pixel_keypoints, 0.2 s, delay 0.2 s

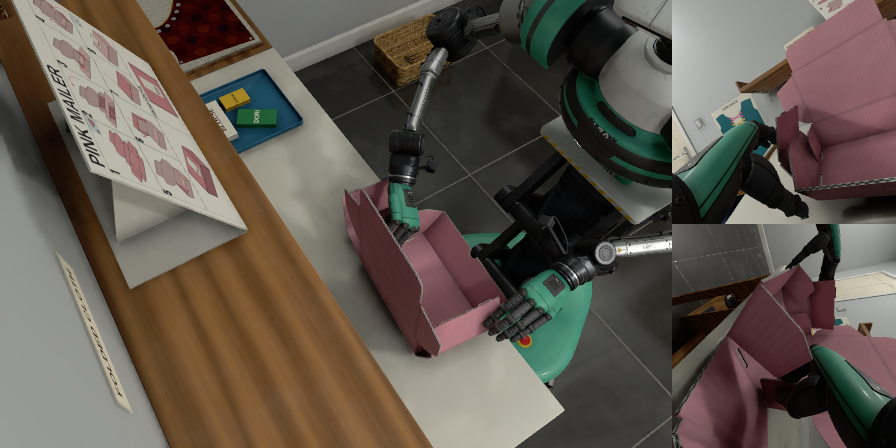R 104 44 1189, -54 73 43, 48 68 -55, 0, tips 12 38 124, 21 50 126, 5 49 126, -13 50 121, -27 50 109. L 315 180 1063, -62 63 46, 50 -13 86, 96, tips 15 9 124, 22 -104 125, 4 -104 126, -12 -103 121, -28 -102 103. Base. Camera 1884, 1 -51 -86

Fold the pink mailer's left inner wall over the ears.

R579470503544525504549535504t509535482i498484493m501485491r501496498l501499500 L694580494662623498636641517t500500500i501499499m500500500 B500500500
